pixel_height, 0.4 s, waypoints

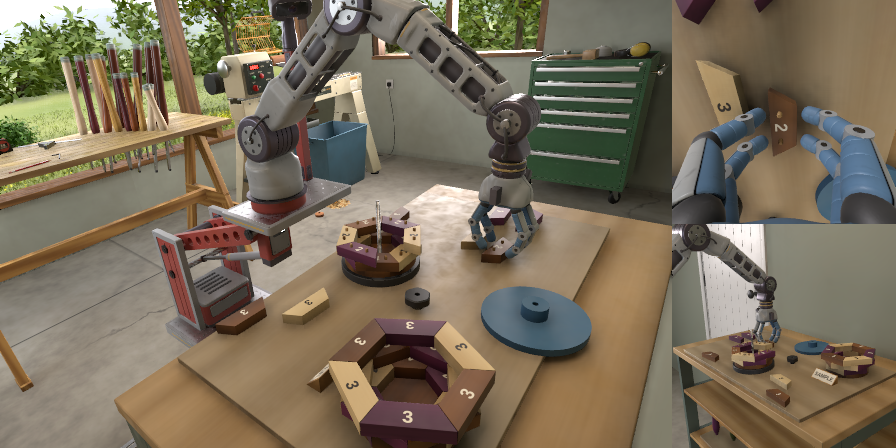R 298 431 750, -1 100 0, 70 1 -71, 39, tips 18 -27 146, 18 28 146, -18 28 146, -18 -27 146. Base. Camera 472, -4 43 90, 100 8 0

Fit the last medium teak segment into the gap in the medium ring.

R499247031500500500476t500506500i500492499m500492499r500508499 B500501500
